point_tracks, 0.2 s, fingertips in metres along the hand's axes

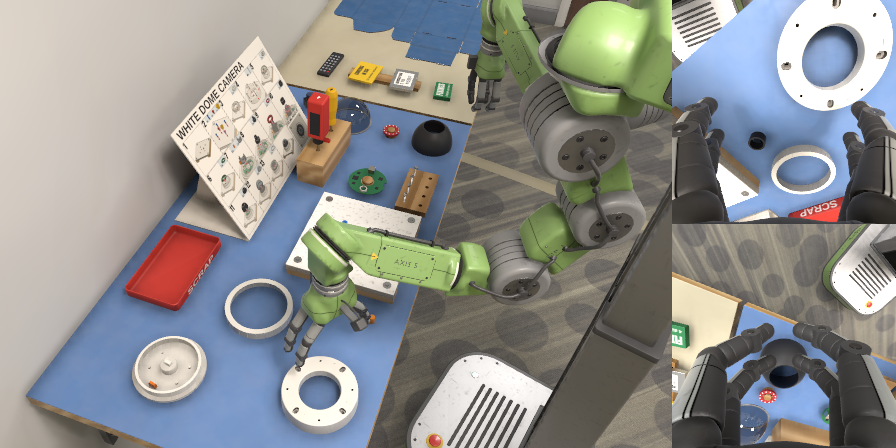R 369 -310 1562, -2 69 72, 8 72 -69, 17, tips 18 -17 147, 18 17 146, -18 16 146, -18 -16 146. L -15 199 1121, -3 67 74, -80 43 -42, 126, tips 18 74 146, 18 -74 146, -18 -74 147, -18 75 146. Base. Camera 1042, 2 -69 -72
0: (488.8, 60.1, 1.475)
1: (477.5, 97.4, 1.574)
2: (481.1, 106.0, 1.549)
3 thumb: (0.018, -0.017, 0.147)
4 index: (0.018, 0.017, 0.146)
5 middle: (-0.018, 0.016, 0.146)
6 ring: (-0.018, -0.016, 0.146)
10: (328.7, 293.1, 1.032)
11: (294.1, 352.0, 1.090)
12: (358.3, 312.1, 1.152)
13 thumb: (0.018, 0.074, 0.146)
14 index: (0.018, -0.074, 0.146)
15 middle: (-0.018, -0.074, 0.147)
16 ring: (-0.018, 0.075, 0.146)
base: (0.000, 0.000, 0.000)

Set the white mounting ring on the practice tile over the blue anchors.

0: (488.7, 60.1, 1.476)
1: (477.4, 97.4, 1.575)
2: (481.0, 106.0, 1.549)
10: (324.2, 309.2, 1.011)
11: (293.7, 373.9, 1.061)
12: (351.4, 324.0, 1.135)
13 thumb: (0.018, 0.075, 0.146)
14 index: (0.018, -0.073, 0.147)
15 middle: (-0.018, -0.074, 0.146)
16 ring: (-0.018, 0.074, 0.146)
